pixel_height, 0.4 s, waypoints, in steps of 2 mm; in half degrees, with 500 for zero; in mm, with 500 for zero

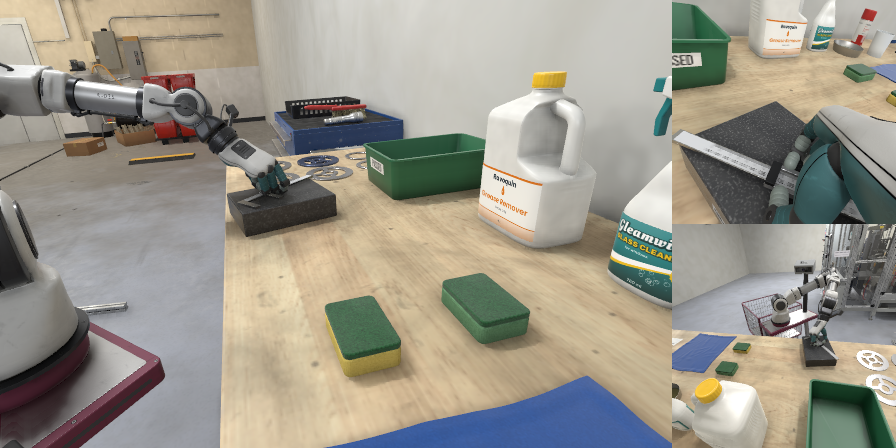R -150 260 784, 21 93 29, 82 0 -58, 11, tips 19 28 107, 18 63 108, 6 45 62, -10 43 56. Camera 1207, -2 40 92, 100 5 0

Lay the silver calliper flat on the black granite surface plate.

R273189478500500500508t499494500i499507500m500499501r500500500
